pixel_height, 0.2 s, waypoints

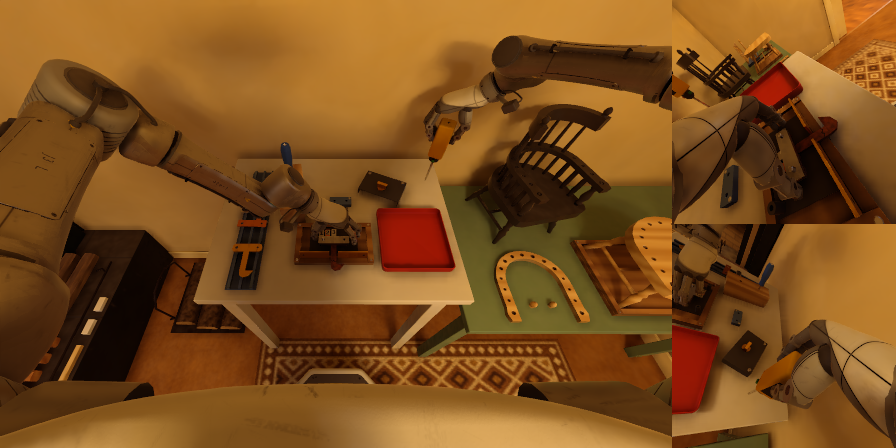R 290 460 608, 2 100 4, -90 0 43, 36, tips 14 23 134, 24 75 135, 7 75 135, -11 75 131. L -5 645 396, 1 100 0, -100 1 1, 97, tips 10 5 133, 25 -107 135, 7 -108 135, -11 -44 71. Base. Head 0 55. Camera 683, 0 82 57, 100 0 0

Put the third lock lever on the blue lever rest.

R441136224500500500485t504540485i498478493m500487496r500495499 L333238038500500500497t500497500i500502500m499501500r500500500 B500500500
